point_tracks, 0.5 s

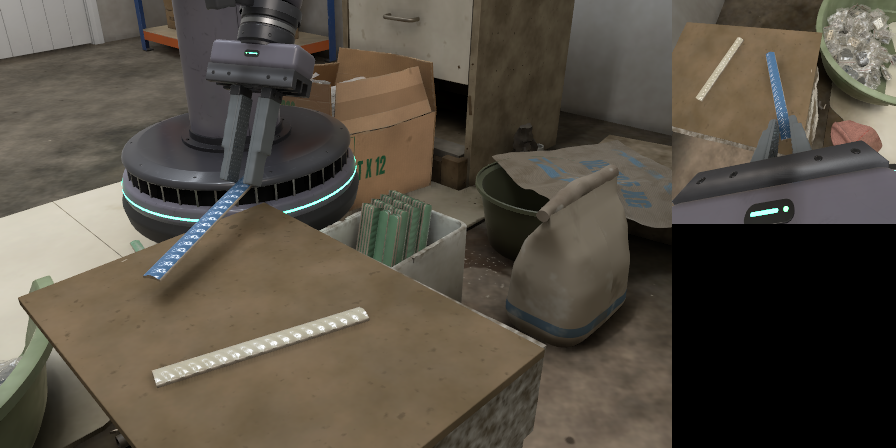R -106 -58 713, -18 98 1, -91 -17 38, 19. Camera 653, -4 -88 -47
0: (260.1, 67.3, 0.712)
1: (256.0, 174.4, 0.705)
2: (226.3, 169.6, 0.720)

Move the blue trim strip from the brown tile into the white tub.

0: (242.1, 23.5, 0.633)
1: (256.8, 143.5, 0.659)
2: (238.8, 143.2, 0.664)
